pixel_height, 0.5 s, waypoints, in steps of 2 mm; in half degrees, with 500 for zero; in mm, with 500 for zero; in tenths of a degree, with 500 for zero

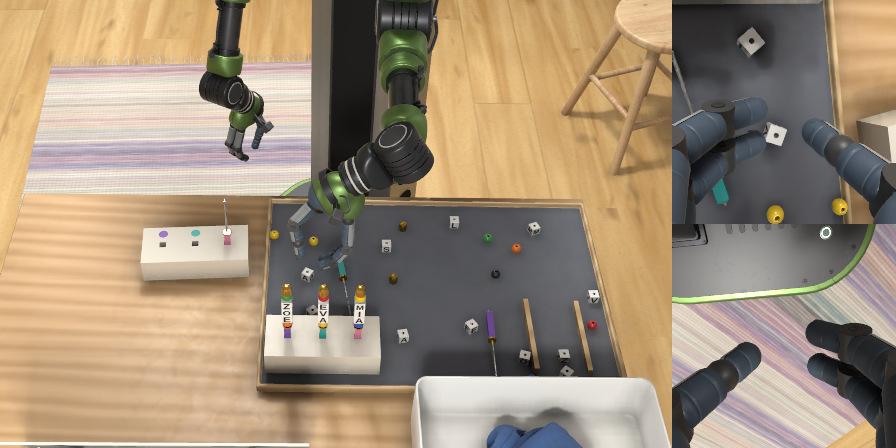R -173 1554 1697, -1 100 0, -65 0 -76, 27, tips 0 -23 145, 12 22 147, -12 22 147. L -11 1198 1053, -32 90 -31, -94 -27 21, 21, tips 0 20 146, 12 -18 146, -12 -18 146. Base. Camera 2102, 2 73 68, 100 -2 0

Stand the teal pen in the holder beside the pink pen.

R247148274500500500499t500500500i500500500m500500500 L341247450539467470501t500500500i500500500m500500500 B500500500
